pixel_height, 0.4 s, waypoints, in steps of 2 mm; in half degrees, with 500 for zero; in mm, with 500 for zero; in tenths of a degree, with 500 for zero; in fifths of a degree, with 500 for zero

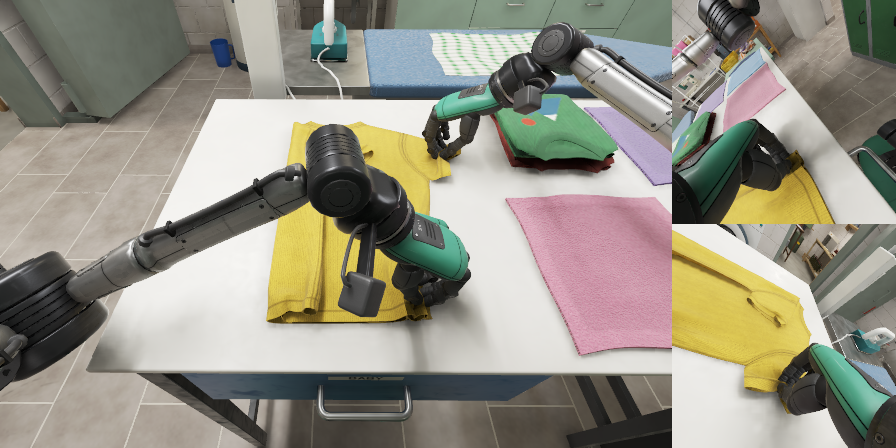R 197 367 478, 0 100 0, -88 0 48, 0, tips 14 46 120, 17 59 125, 3 55 123, -12 53 122, -28 55 109. L 105 367 188, 0 100 0, -100 0 1, 0, tips 15 -45 121, 16 -59 125, 4 -56 124, -12 -53 122, -28 -55 109. Base. Head 0 42. Camera 1282, 0 76 65, 100 0 0

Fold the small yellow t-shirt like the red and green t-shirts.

R441150461500498499500t506526485i503479491m501493497r500500500l500500500 L418296458500500499500t505472484i504522491m500509496r500500500l500500500 B500500500
